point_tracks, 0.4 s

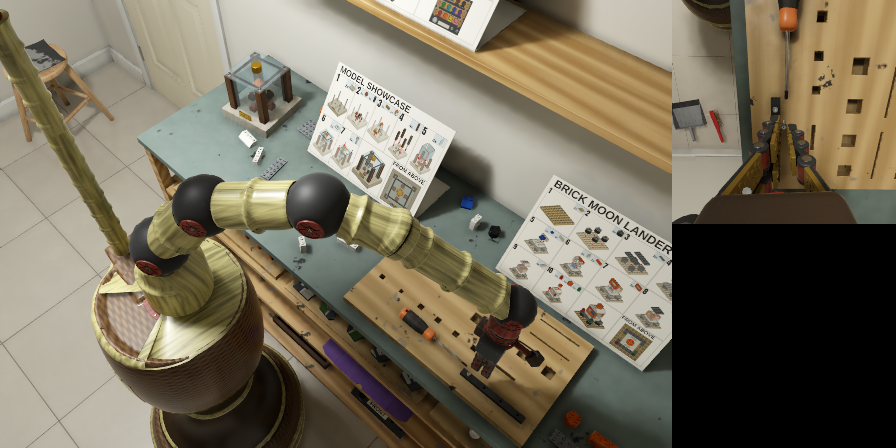R 333 317 1248, 2 59 81, 65 -62 44, 8. Base. Camera 1298, -1 -59 -81
0: (494.7, 341.8, 1.151)
1: (479.9, 368.6, 1.242)
2: (486.5, 359.6, 1.254)
base: (0.000, 0.000, 0.000)

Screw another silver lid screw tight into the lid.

0: (462.6, 291.4, 1.207)
1: (451.9, 319.8, 1.299)
2: (455.4, 313.1, 1.309)
